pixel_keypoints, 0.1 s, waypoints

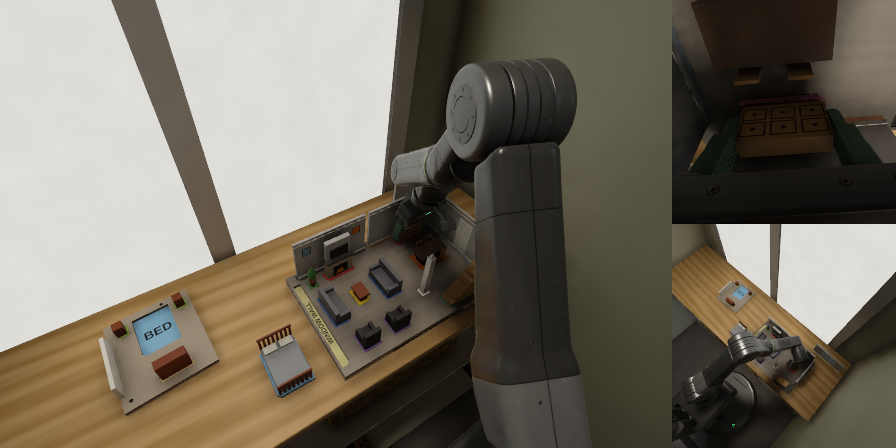R 192 14 946, -11 55 83, -86 37 -35, 75. Base. Camera 731, -2 -71 -70

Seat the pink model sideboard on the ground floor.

R587467503585499501559518503 B500500500
